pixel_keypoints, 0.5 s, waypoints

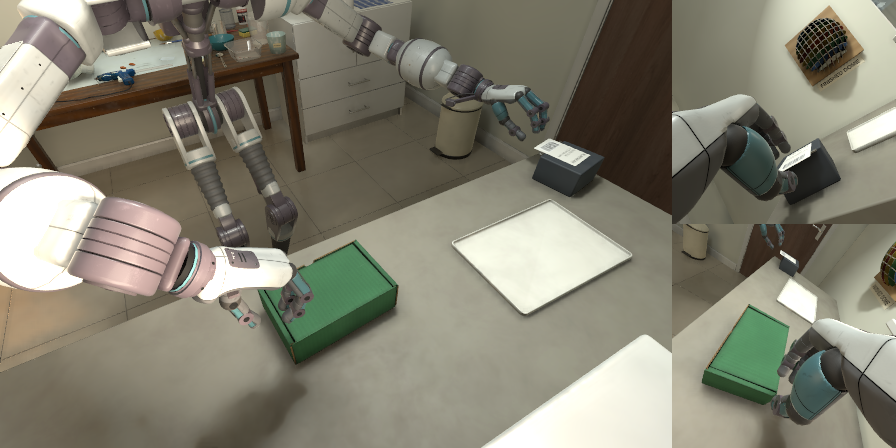R -104 136 570, 5 73 69, 91 -31 26, 30, tips 21 33 153, 30 84 155, 6 83 154. L 535 -261 1022, 50 86 0, -37 21 91, 30, tips 22 -32 153, 30 -83 155, 6 -83 155. Base. Camera 1420, -5 -72 -69

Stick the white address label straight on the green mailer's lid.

R417554500416639499450619501t500500500i500500500m500500500 L678317487693378484707369491t500500500m500500500 B500500500
